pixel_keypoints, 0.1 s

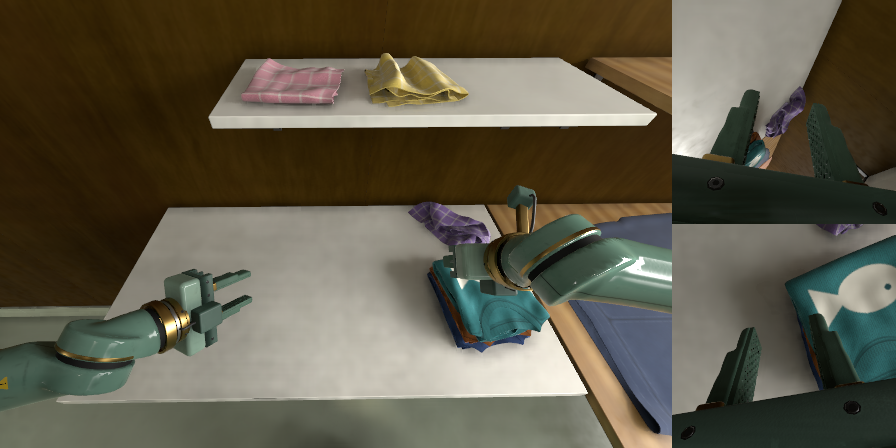R 222 65 467, 0 14 99, 100 0 0, 39. L -168 115 482, 49 -16 86, 1 -98 -18, 39. Base. Head 0 48. Camera 1332, 0 -67 -74

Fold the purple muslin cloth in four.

R661544552604545539637545539 L340639501 B500500500
